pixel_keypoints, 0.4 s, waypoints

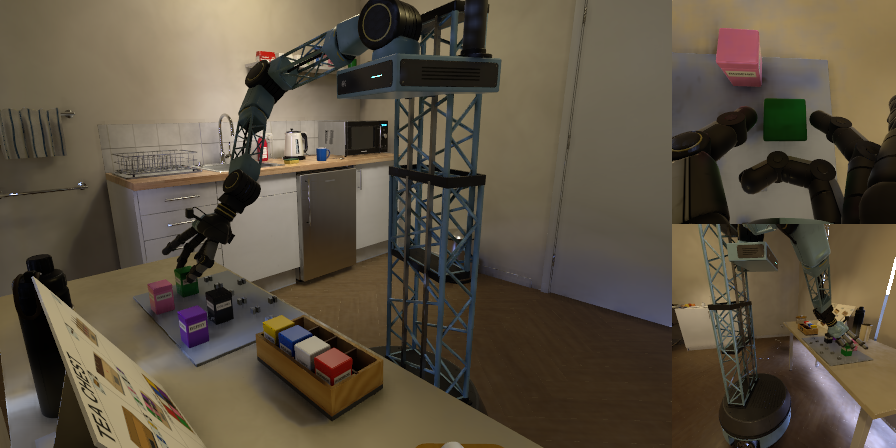R -417 128 1123, -52 84 -16, -62 -25 74, 60, tips 0 -43 175, 30 115 165, 0 40 178, -30 -26 119. Base. Camera 481, -2 -97 -25

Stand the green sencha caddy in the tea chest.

R375514500356574503348560498t500505500i500501499m500496500r500500500 B500500500
